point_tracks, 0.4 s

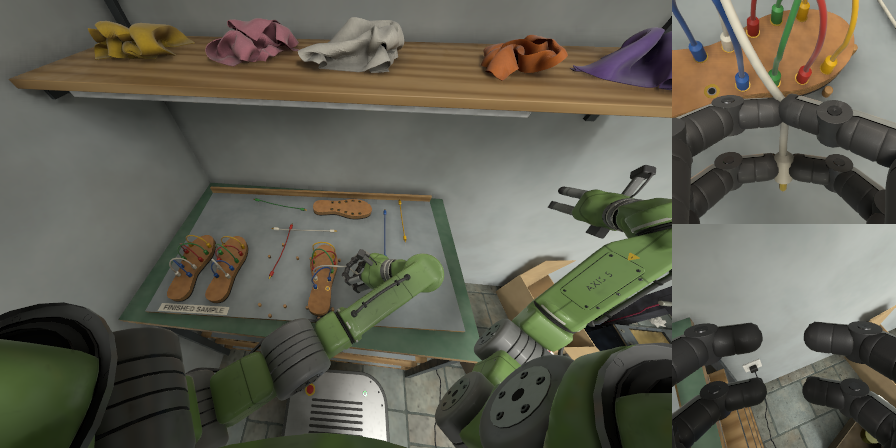R 583 -49 544, 39 -21 90, 88 37 -29, 22, tips 19 -19 131, 18 19 130, -18 19 131, -18 -19 131. L 45 143 690, -58 15 80, 45 -76 47, 0, tips 21 4 129, 18 -7 132, -18 -10 130, -18 11 131. Base. Camera 727, 0 -62 -78
0: (611.0, 210.8, 0.436)
1: (565.2, 200.1, 0.550)
2: (585.7, 206.0, 0.538)
3: (0.019, -0.019, 0.131)
4: (0.018, 0.019, 0.130)
5: (-0.018, 0.019, 0.131)
6: (-0.018, -0.019, 0.131)
10: (378.3, 270.0, 0.594)
11: (350.9, 266.6, 0.695)
12: (348.2, 272.2, 0.685)
13: (0.021, 0.004, 0.129)
14: (0.018, -0.007, 0.132)
15: (-0.018, -0.010, 0.130)
16: (-0.018, 0.011, 0.131)
base: (0.000, 0.000, 0.000)

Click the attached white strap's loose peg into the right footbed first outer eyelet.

0: (610.6, 210.6, 0.436)
1: (564.9, 199.9, 0.550)
2: (585.4, 205.8, 0.538)
4: (0.018, 0.019, 0.131)
5: (-0.018, 0.019, 0.130)
6: (-0.018, -0.019, 0.130)
10: (364.2, 298.5, 0.557)
11: (338.9, 270.7, 0.648)
12: (333.6, 275.0, 0.642)
13: (0.018, -0.021, 0.104)
14: (0.018, 0.033, 0.087)
15: (-0.018, 0.028, 0.093)
16: (-0.018, -0.028, 0.093)
